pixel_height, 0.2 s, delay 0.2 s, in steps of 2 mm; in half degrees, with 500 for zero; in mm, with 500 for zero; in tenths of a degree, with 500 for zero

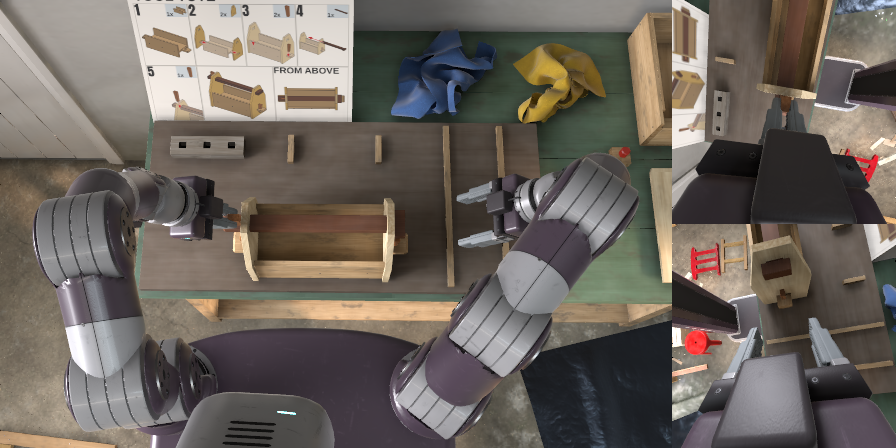R 215 1174 358, -63 77 1, 2 0 100, 68. L -196 1153 357, 41 90 12, -2 14 -99, 11. Base. Camera 2192, -1 96 29, 100 1 0

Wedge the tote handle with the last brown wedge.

R467219509500500500500 L226216518495500500489 B500500500
